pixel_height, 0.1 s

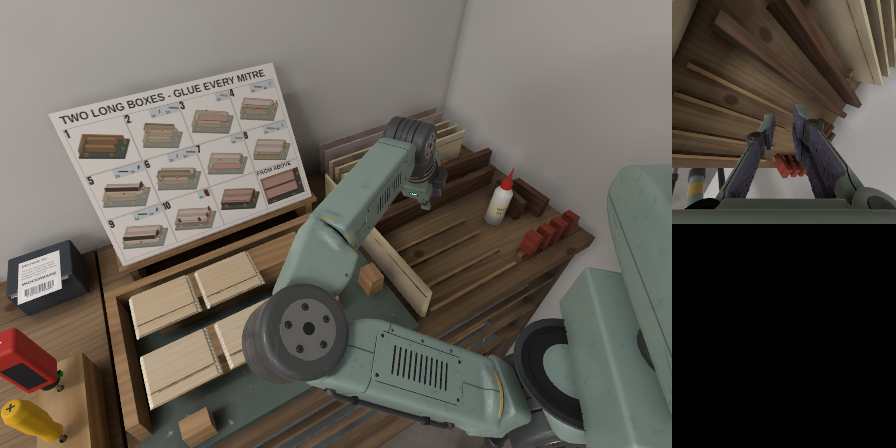R 195 548 616, 33 85 41, 35 -51 79, 22. Base. Camera 693, -1 71 70, 100 1 0

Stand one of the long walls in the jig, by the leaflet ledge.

R406203138498521531500 B500500500
